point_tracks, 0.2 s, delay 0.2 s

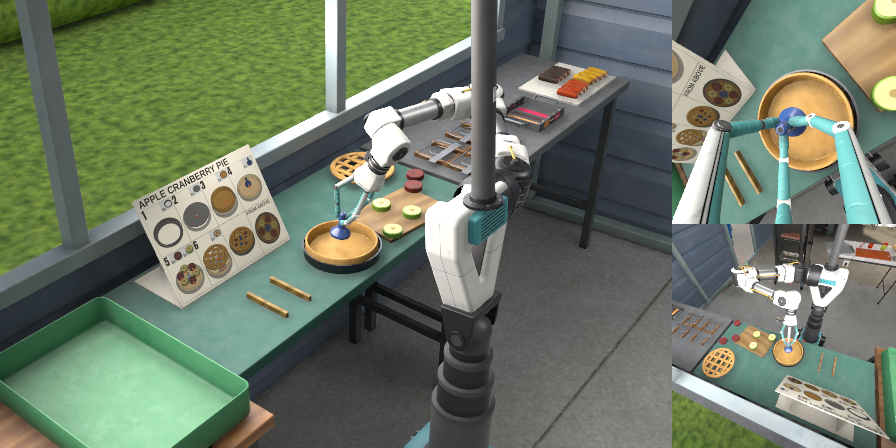R 18 -18 2374, -44 64 63, 80 59 -5, 16, tips 0 -13 198, 13 8 199, -13 7 198. Base. Camera 1355, 0 -85 -53
0: (361.2, 187.7, 2.298)
1: (336.4, 212.7, 2.375)
2: (346.8, 220.4, 2.373)
3: (0.000, -0.013, 0.198)
4: (0.013, 0.008, 0.199)
5: (-0.013, 0.007, 0.198)
base: (0.000, 0.000, 0.000)

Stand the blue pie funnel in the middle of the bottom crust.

0: (361.5, 188.6, 2.300)
1: (338.6, 215.2, 2.375)
2: (344.8, 219.7, 2.375)
3: (0.000, -0.008, 0.196)
4: (0.001, 0.001, 0.194)
5: (0.000, 0.001, 0.194)
